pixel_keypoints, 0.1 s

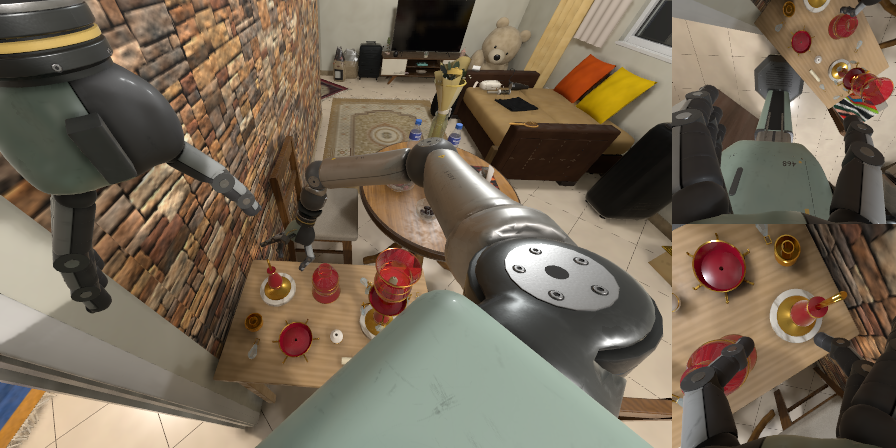R -145 117 807, -35 83 44, -86 -47 20, 64, tips 0 -42 145, 23 103 129, 0 40 146, -23 103 129. L -155 12 245, 0 67 74, 78 -46 42, 126, tips 0 76 145, 23 -74 147, 0 -74 147, -23 -74 147. Base. Camera 860, 0 -67 -74

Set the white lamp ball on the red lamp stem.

R470513429475565456452556430t500500500i500500500m500500500r500500500 L253337496411470498254579498 B500500500
